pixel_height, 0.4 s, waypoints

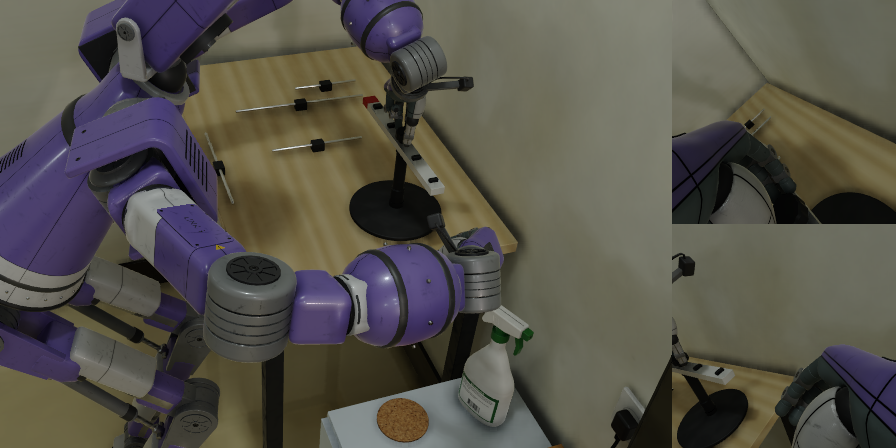R 201 804 899, -42 67 61, 83 0 56, 39, tips 15 20 125, 21 74 126, 4 74 125, -12 75 122. L 166 809 1223, 0 100 0, 7 0 -100, 33, tips 15 -22 125, 24 -71 126, 6 -71 125, -10 -40 66. Base. Camera 997, 3 65 76, 100 -5 0

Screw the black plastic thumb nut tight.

R443249193500500500501t500500500i499500500m500500500r500500500 L404130187500501500478t500493499i500508499m500504500r500500500 B500500500
